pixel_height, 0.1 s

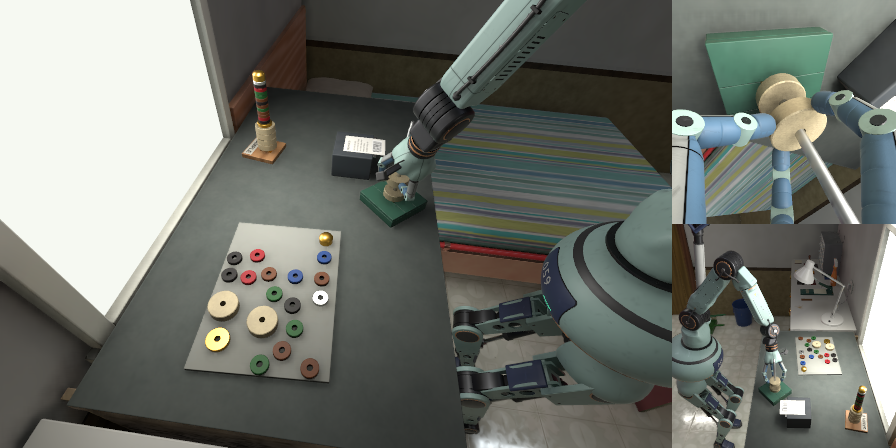R 180 481 584, -4 92 39, -9 -40 91, 44, tips 0 -16 133, 33 16 148, -34 16 148. Base. Camera 573, 4 74 67, 100 -5 0

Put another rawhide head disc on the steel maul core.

R397187070500500500485t500501500i489498498m512498498 B500500500
